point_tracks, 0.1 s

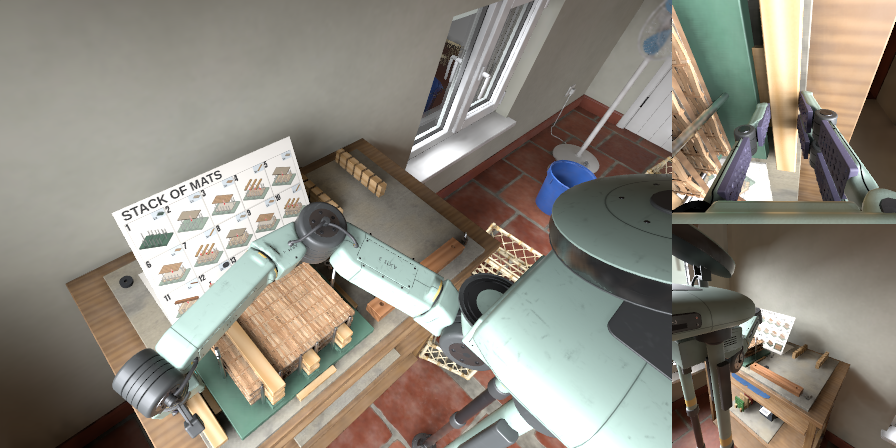R -284 327 779, -11 44 89, -77 53 -35, 29. Base. Camera 891, 11 -65 -76
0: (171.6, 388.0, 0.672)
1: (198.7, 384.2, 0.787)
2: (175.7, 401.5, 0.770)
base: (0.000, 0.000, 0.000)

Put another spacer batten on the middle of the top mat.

0: (167.9, 386.0, 0.649)
1: (189.5, 387.5, 0.759)
2: (179.6, 394.9, 0.752)
